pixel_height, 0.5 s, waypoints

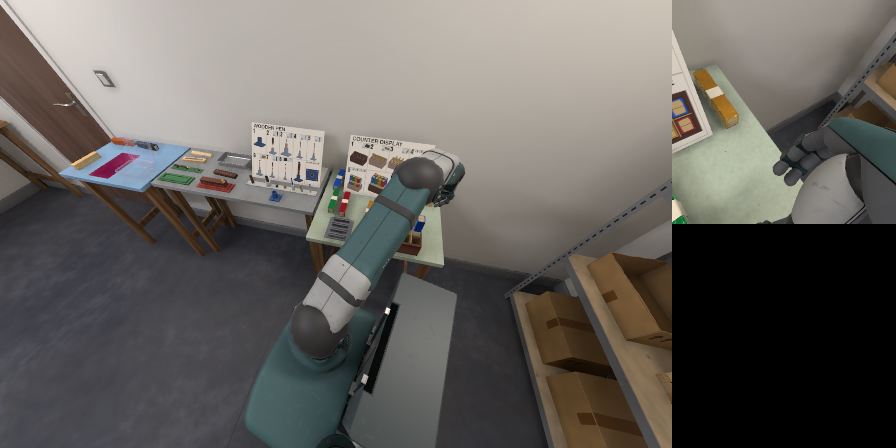R 400 667 676, -37 90 23, 92 33 20, 47, tips 15 15 125, 23 78 125, 6 78 125. Base. Head -64 50. Camera 855, 0 77 64, 100 0 0

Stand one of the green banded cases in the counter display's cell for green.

R430201188500500500499t500500500m500500500 B641490412
